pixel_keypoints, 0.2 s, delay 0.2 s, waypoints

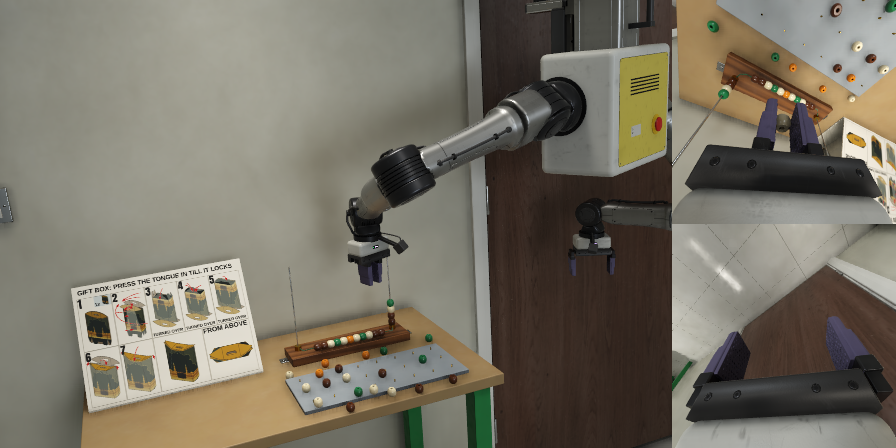R 748 133 1911, 9 97 24, -99 5 16, 94. L 87 136 1632, 9 97 24, -78 22 -59, 19. Base. Camera 1503, -9 -97 -24

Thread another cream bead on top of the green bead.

R753507500773565500732567500 L538459531538529531545524530 B500500499
